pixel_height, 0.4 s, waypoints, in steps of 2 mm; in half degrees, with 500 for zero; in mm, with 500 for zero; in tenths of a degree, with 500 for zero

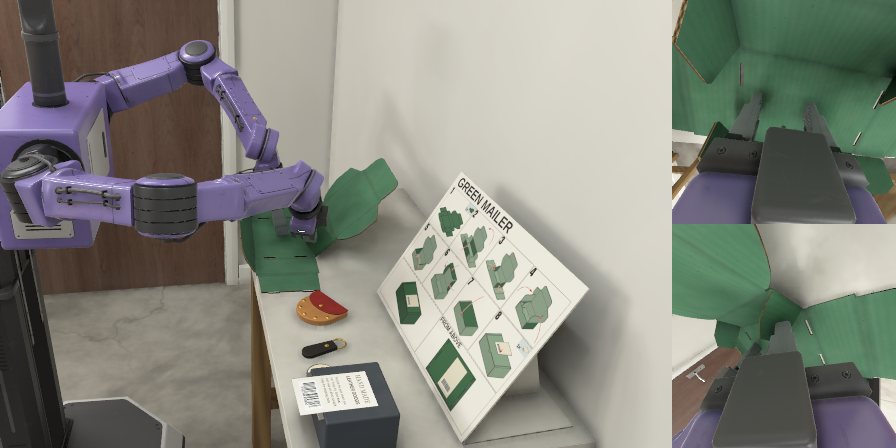R -20 675 1252, 9 83 54, -14 55 -82, 0. L -94 709 1370, 21 98 3, 16 0 -99, 61. Base. Camera 1606, 3 46 89, 100 -6 0

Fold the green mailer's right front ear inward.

R296249465514468500500 L279225445499500501501 B500500500
